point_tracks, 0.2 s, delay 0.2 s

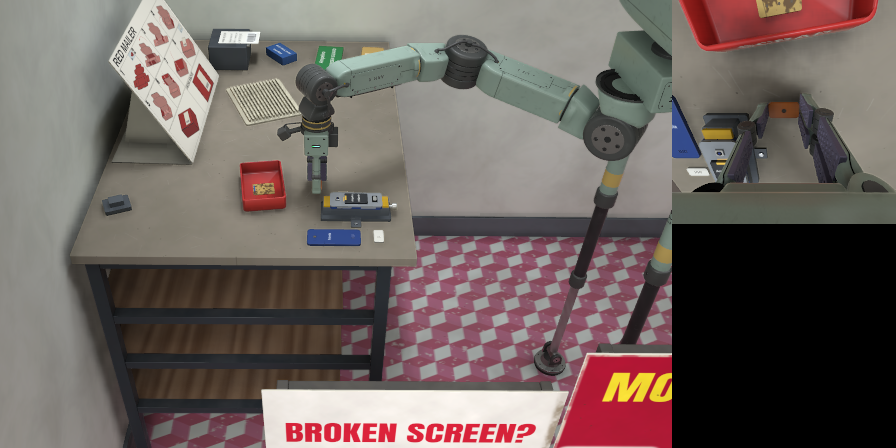R -44 -101 1680, -2 77 64, 1 -64 77, 38. Base. Camera 1034, 1 -76 -64
0: (315.7, 134.7, 1.603)
1: (315.4, 186.6, 1.658)
2: (316.1, 171.4, 1.702)
base: (0.000, 0.000, 0.000)

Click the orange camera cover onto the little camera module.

0: (328.0, 127.2, 1.536)
1: (327.3, 180.5, 1.594)
2: (327.4, 167.1, 1.632)
